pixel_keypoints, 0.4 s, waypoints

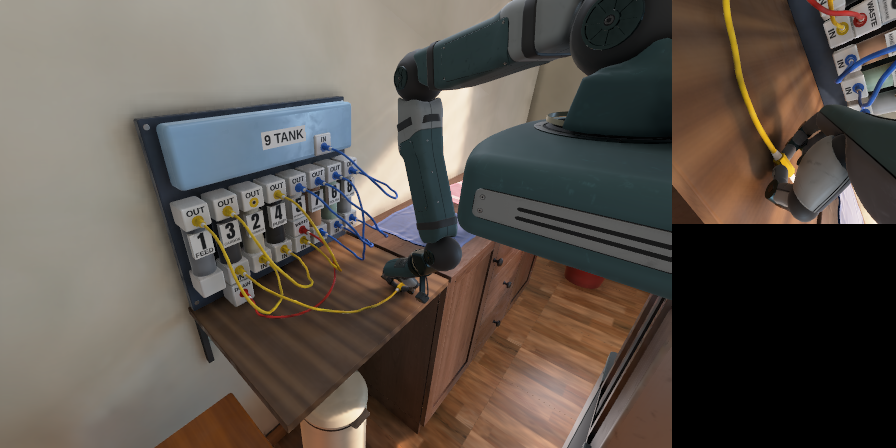R 177 177 860, 24 67 70, -78 -30 55, 3, tips 18 34 106, 18 58 108, 7 44 66. Camera 550, -2 -89 -45

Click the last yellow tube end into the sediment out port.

R558578472564594506558592497t500504498i501494497m500500497
